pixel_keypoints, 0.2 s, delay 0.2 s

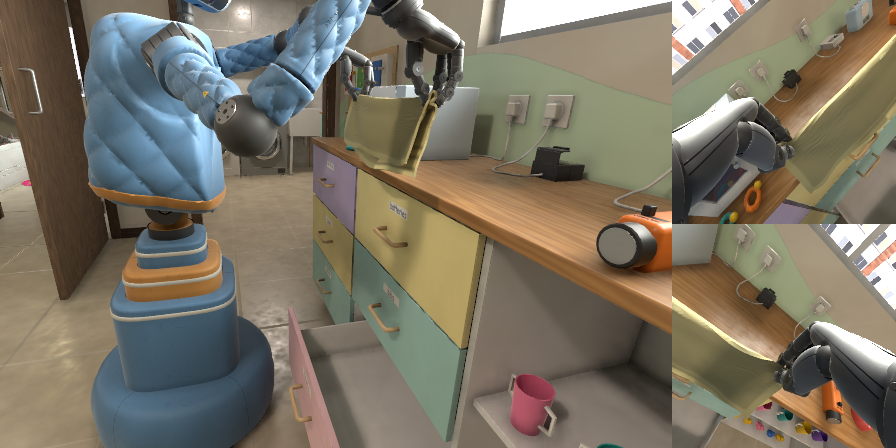R 165 -218 633, 8 94 35, 96 -17 24, 0, tips 18 39 122, 24 56 126, 6 54 125, -13 48 121. L 60 -337 967, 9 96 27, -100 8 4, 0, tips 19 -40 121, 24 -56 126, 6 -55 125, -13 -48 121. Camera 1021, 3 -94 -33

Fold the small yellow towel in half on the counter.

R595196501587313500601311502t504532484i498474488m500488494r500500500 L519236502519310501526309501t503469484i498524489m500513493r500499500
